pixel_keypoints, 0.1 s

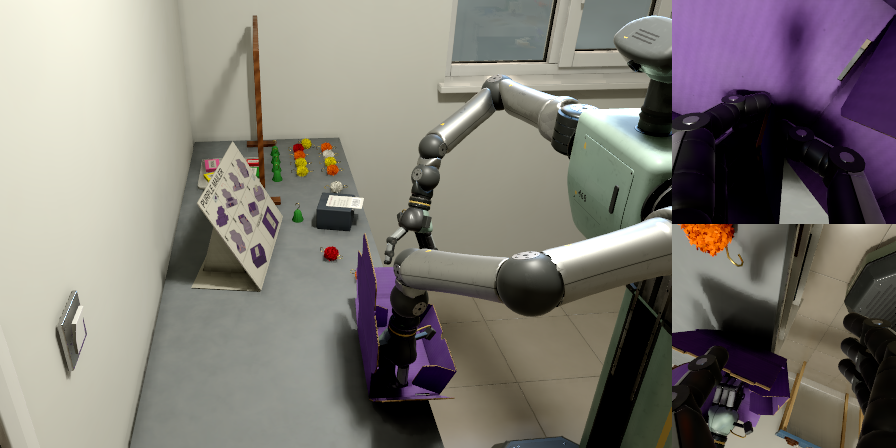R 191 102 1646, -21 98 2, 87 18 47, 100, tips 0 -60 145, 23 58 147, 0 58 147, -23 58 147. L 117 350 1343, -13 86 49, 46 49 -74, 0, tips 0 -1 141, 23 -21 145, 0 -15 146, -23 -19 146. Base. Camera 981, 1 -87 -49

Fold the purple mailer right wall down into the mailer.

R581506494548563498591578488t500500500i500500500m500500500r500500500 L561682505554750503550740503t500491496i500501502m500517494r500500500 B500500500
